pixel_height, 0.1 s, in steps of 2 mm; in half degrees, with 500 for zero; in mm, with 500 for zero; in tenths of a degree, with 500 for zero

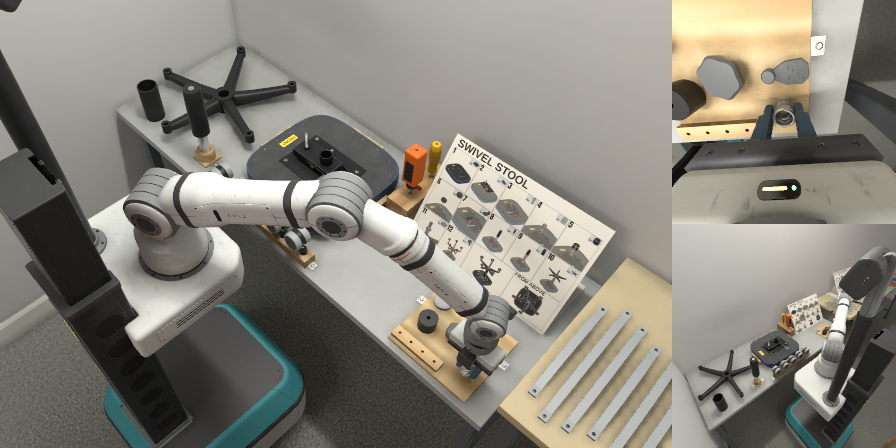R 293 1250 581, -1 100 0, 71 1 -71, 29. Base. Camera 1965, 0 79 62, 100 0 0

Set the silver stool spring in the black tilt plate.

R467355374500500500471 B500500500
